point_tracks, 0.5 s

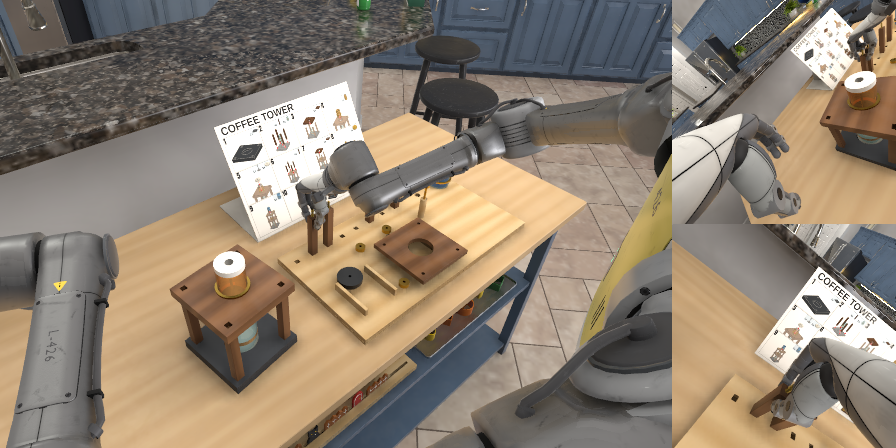R -55 -9 1108, -2 76 65, -66 -50 56, 6, tips 16 34 134, 17 65 136, 7 47 81, -11 44 71. L -361 136 709, -2 76 65, 28 63 -73, 60, tips 12 -13 134, 26 -89 135, 7 -89 135, -11 -44 71. Base. Camera 836, 2 -76 -65
0: (310.9, 176.6, 1.030)
1: (314.9, 222.1, 1.100)
2: (307.8, 216.5, 1.115)
3: (0.016, 0.034, 0.134)
4: (0.017, 0.065, 0.136)
5: (0.007, 0.047, 0.081)
6: (-0.011, 0.044, 0.071)
10: (63.7, 257.1, 0.631)
11: (88.9, 336.6, 0.680)
12: (93.8, 295.2, 0.738)
13: (0.012, -0.013, 0.134)
14: (0.026, -0.089, 0.135)
15: (0.007, -0.089, 0.135)
16: (-0.011, -0.044, 0.071)
base: (0.000, 0.000, 0.000)

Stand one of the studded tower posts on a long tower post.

0: (310.8, 169.6, 1.017)
1: (314.0, 215.3, 1.090)
2: (308.6, 211.0, 1.101)
3: (0.018, 0.055, 0.127)
4: (0.020, 0.043, 0.127)
5: (0.007, 0.047, 0.074)
6: (-0.011, 0.044, 0.065)
10: (63.7, 257.1, 0.632)
11: (89.0, 336.7, 0.680)
12: (93.8, 295.1, 0.738)
13: (0.013, -0.012, 0.134)
14: (0.025, -0.089, 0.135)
